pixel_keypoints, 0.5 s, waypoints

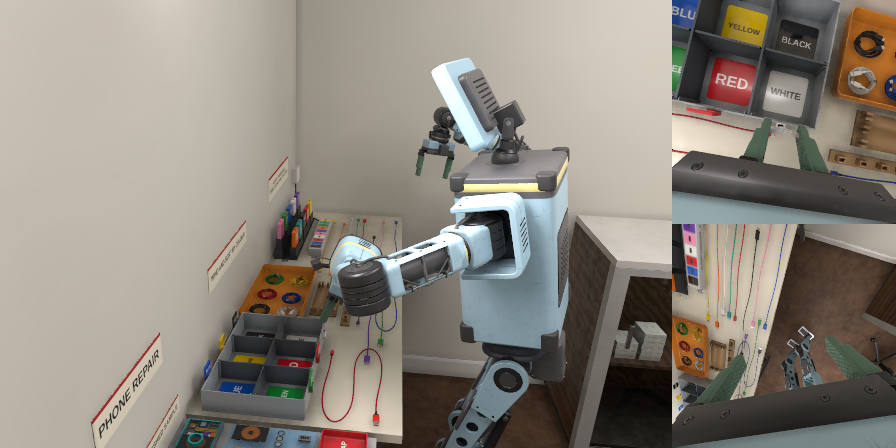R 351 -183 2008, -18 95 26, 90 5 43, 110. L -29 244 1500, -41 84 36, 11 -34 93, 35. Base. Camera 872, 3 -93 -35

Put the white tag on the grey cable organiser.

R602376500 L506583501489632490488638512 B500500500
